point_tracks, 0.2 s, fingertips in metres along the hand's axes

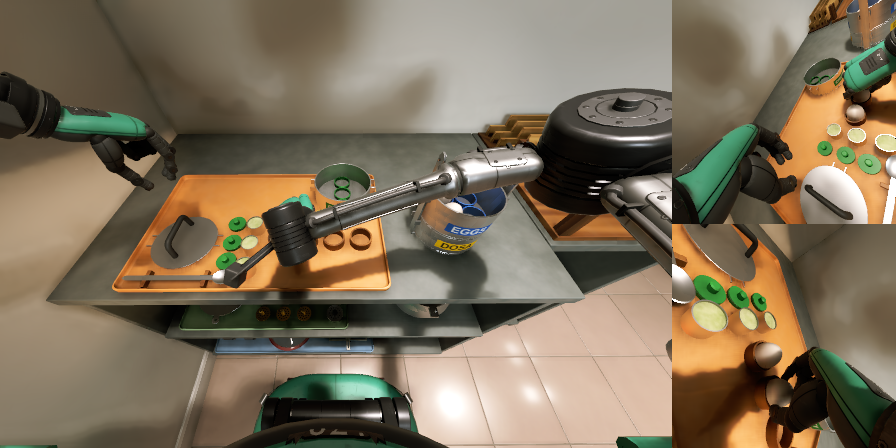R -67 21 494, 29 37 88, -54 -69 47, 21, tips 15 22 125, 15 72 125, 6 44 69, -10 40 61, -22 40 55. L -322 -84 403, -1 61 79, -57 64 -51, 22, tips 14 -29 125, 24 -65 125, 7 -66 125, -10 -40 66, -22 -39 59. Base. Head 0 42. Camera 1244, 0 -62 -79
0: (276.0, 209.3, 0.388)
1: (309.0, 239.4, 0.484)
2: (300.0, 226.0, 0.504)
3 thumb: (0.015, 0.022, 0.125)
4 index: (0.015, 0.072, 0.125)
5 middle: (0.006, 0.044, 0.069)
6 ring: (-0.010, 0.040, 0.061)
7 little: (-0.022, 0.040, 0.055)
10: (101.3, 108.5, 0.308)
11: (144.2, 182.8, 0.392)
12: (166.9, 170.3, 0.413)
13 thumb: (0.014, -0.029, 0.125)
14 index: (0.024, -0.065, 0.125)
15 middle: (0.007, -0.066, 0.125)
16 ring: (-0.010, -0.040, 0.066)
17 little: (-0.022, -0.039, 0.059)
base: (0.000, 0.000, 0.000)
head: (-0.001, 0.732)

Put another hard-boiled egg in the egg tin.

0: (275.9, 208.9, 0.388)
1: (307.3, 236.7, 0.487)
2: (301.5, 228.0, 0.500)
3 thumb: (0.015, 0.027, 0.124)
4 index: (0.016, 0.067, 0.125)
5 middle: (0.006, 0.044, 0.067)
6 ring: (-0.010, 0.041, 0.060)
7 little: (-0.021, 0.041, 0.055)
10: (101.3, 108.5, 0.308)
11: (144.2, 182.9, 0.392)
12: (167.0, 170.3, 0.413)
13 thumb: (0.015, -0.028, 0.125)
17 little: (-0.021, -0.039, 0.059)
